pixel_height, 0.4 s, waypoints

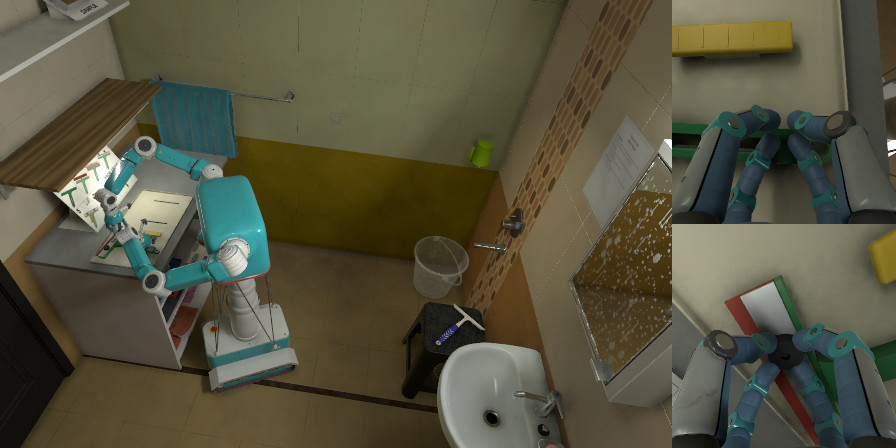R -948 1509 1492, 0 100 1, 15 1 -99, 19, tips 0 -16 122, 18 0 123, 0 16 122, -14 0 121. L -773 1504 1410, 8 82 57, 79 -40 46, 13, tips 0 13 123, 13 0 123, 0 -14 123, -14 0 123. Base. Camera 1541, 5 68 73, 100 -7 0

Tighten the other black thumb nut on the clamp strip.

R118230033500502500485t501518489i469501479m502473482r523501486 L149244033500500500502t500500500i500500500m500498501r492500504 B500500500
